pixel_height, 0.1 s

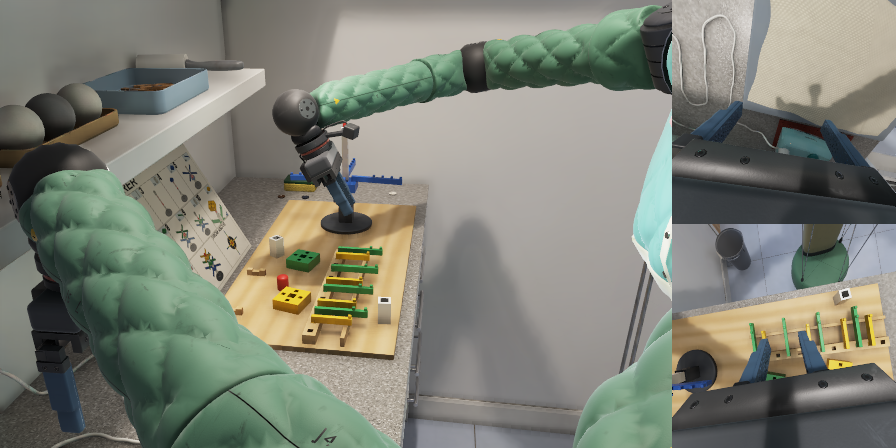R 14 455 1149, 46 89 -5, -11 0 -99, 40. L -251 398 523, 0 100 0, -14 0 -99, 110. Base. Camera 642, -1 40 92, 100 2 0

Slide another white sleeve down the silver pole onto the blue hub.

R354220174498498494500 L101380244500500500500
